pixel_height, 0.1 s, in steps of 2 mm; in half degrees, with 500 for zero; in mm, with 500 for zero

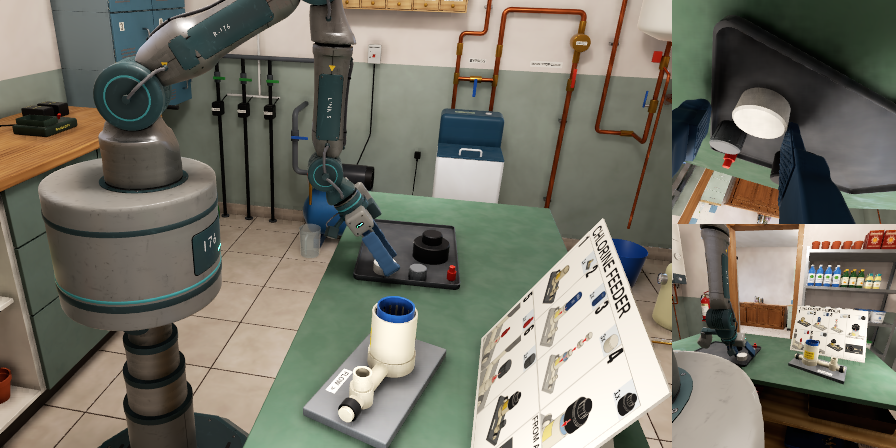R 134 556 1101, 59 80 2, -4 0 100, 70. Camera 1386, 1 40 92, 100 -3 0

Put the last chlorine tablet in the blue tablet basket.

R387255415500500500469
